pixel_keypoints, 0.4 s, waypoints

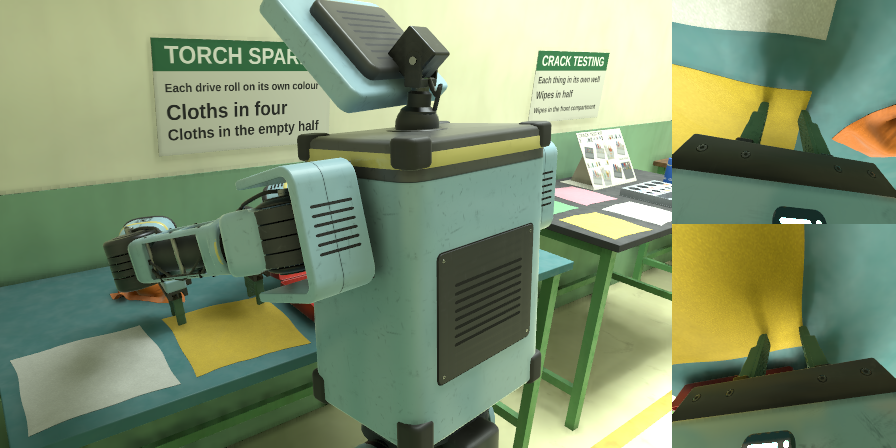R -212 189 1409, 7 91 40, -58 -29 76, 42. L -385 222 1305, 8 92 39, -51 -30 81, 42. Base. Camera 665, 4 -95 -32

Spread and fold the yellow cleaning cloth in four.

R414547501 L333571501339628501346644500 B500500500
